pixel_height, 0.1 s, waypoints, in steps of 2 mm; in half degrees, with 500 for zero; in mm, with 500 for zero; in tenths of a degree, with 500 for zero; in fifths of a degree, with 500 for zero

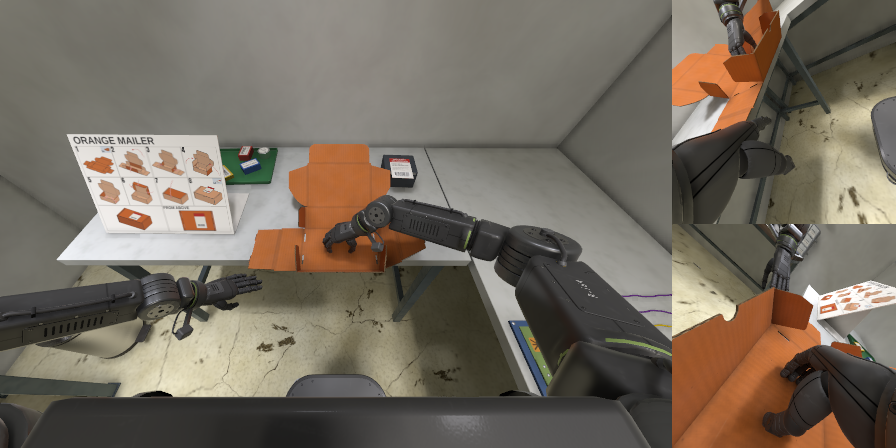R 16 585 363, 0 100 1, -100 0 9, 49, tips 12 11 104, 17 72 105, 3 75 105, -10 76 102, -23 77 91. L -283 620 207, -7 100 -5, -76 -9 -64, 64, tips 18 -48 98, 22 -121 81, 4 -129 86, -15 -122 82, -32 -103 71. Base. Head 0 52. Camera 1450, 0 78 62, 100 0 0

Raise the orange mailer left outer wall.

R341250428500500500508t500494500i500503500m500500500r500501500l500502499 L240296405500509501501t500500500i500500500m500500499r500500499l499500500 B500500500 E503498
